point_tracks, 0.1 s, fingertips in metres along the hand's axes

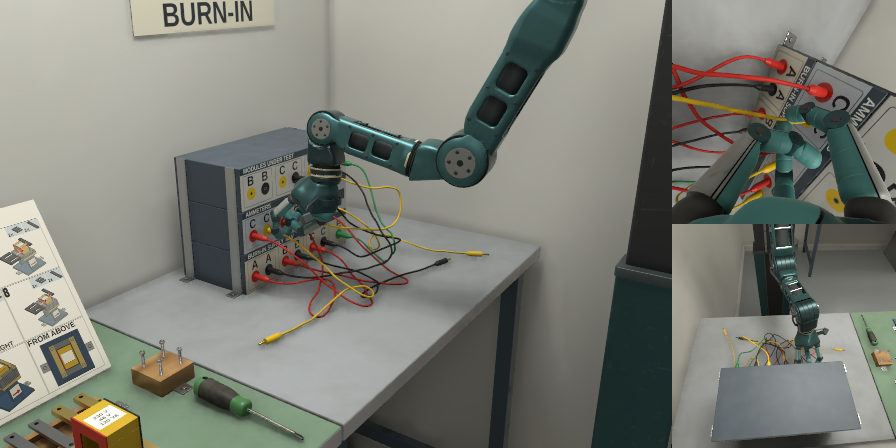R -104 23 1350, -57 64 52, -59 -75 28, 16, tips 0 29 106, 9 5 149, -8 5 148. Base. Camera 1441, -1 -94 -34
0: (316.5, 194.7, 1.288)
1: (288.6, 241.2, 1.345)
2: (278.2, 227.5, 1.355)
3 thumb: (0.000, 0.029, 0.106)
4 index: (0.009, 0.005, 0.149)
5 middle: (-0.008, 0.005, 0.148)
base: (0.000, 0.000, 0.000)

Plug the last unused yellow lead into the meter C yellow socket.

0: (309.3, 191.9, 1.297)
1: (281.6, 238.3, 1.353)
2: (270.3, 222.8, 1.364)
3 thumb: (0.000, 0.030, 0.106)
4 index: (-0.011, -0.006, 0.134)
5 middle: (0.011, -0.007, 0.133)
